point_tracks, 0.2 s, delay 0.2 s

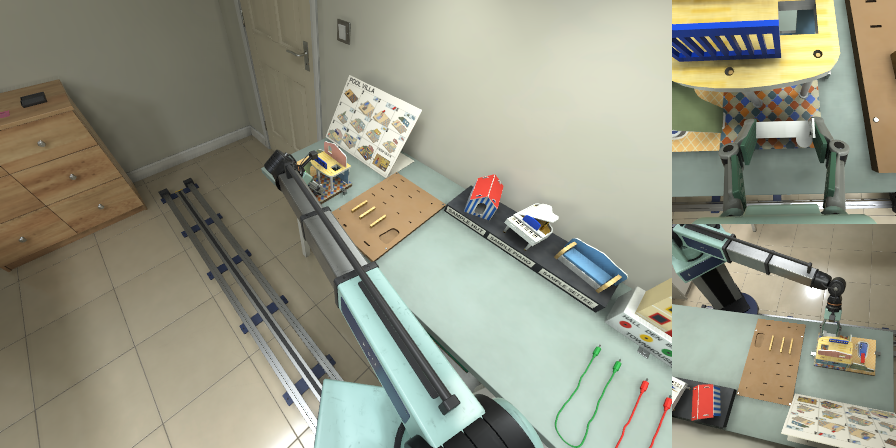R -80 -152 1107, 48 19 86, 65 59 -49, 61. Base. Camera 789, 0 -64 -77
0: (297.0, 174.4, 1.003)
1: (308.8, 179.6, 1.126)
2: (321.2, 190.1, 1.087)
base: (0.000, 0.000, 0.000)

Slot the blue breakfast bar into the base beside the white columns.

0: (297.3, 176.5, 1.010)
1: (309.7, 182.0, 1.130)
2: (320.6, 191.2, 1.096)
